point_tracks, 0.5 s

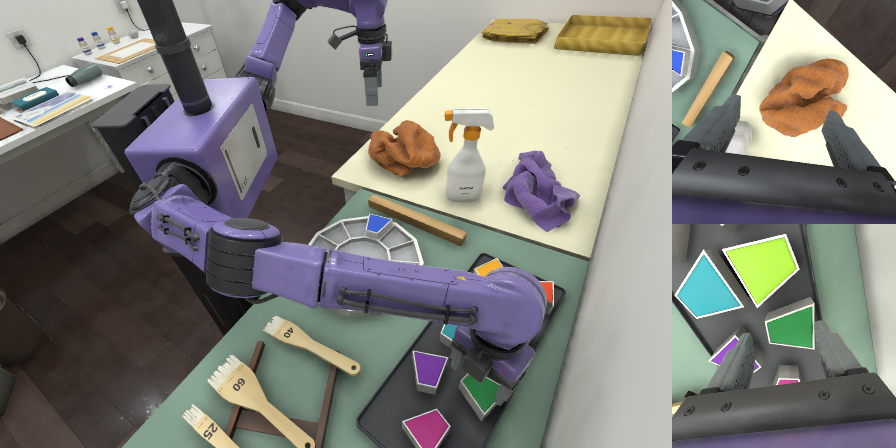R 232 246 586, 11 71 69, 67 46 -58, 68. L 98 -341 933, 12 72 69, 17 -70 69, 94. Base. Camera 1534, -12 -72 -69
0: (493.1, 338.8, 0.503)
1: (455.6, 357.1, 0.612)
2: (504.9, 395.8, 0.560)
10: (370.7, 40.4, 0.851)
11: (375.4, 80.6, 0.973)
12: (370.9, 100.3, 0.894)
base: (0.000, 0.000, 0.000)

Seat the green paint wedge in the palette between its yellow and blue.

0: (496.1, 344.9, 0.502)
1: (459.7, 361.2, 0.612)
2: (507.2, 402.9, 0.558)
10: (370.5, 40.3, 0.851)
11: (375.3, 80.5, 0.973)
12: (370.7, 100.2, 0.894)
